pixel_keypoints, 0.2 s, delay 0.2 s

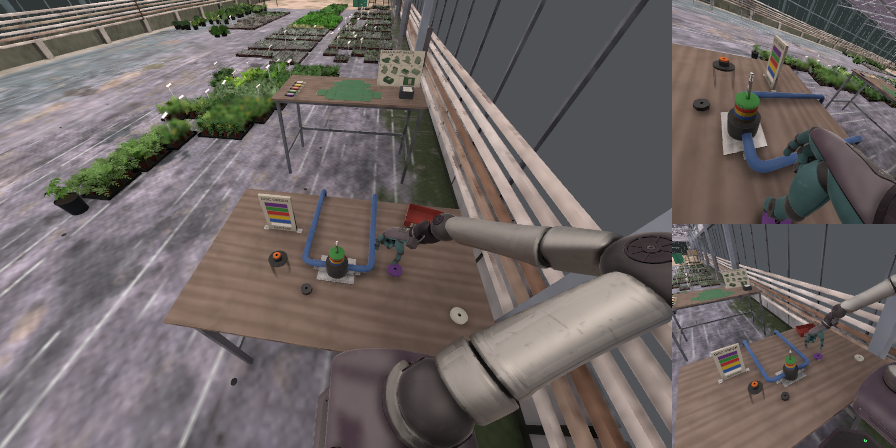R 174 106 788, -21 77 61, -64 -58 51, 43, tips 15 7 125, 15 86 125, 7 44 74, -10 40 66, -22 39 59. Base. Camera 777, 0 -66 -75

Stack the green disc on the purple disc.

R534477425534531427516515428t500500500i500500500m500500500r500500499l501500501 B500500500
